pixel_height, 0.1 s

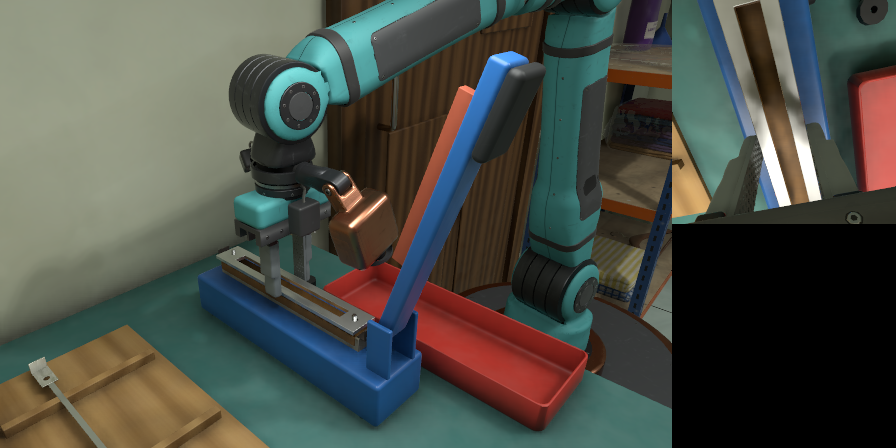R -62 343 555, 0 100 0, 68 0 73, 37. Camera 442, 0 43 90, 100 0 0

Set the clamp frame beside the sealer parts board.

R285263120500500500493
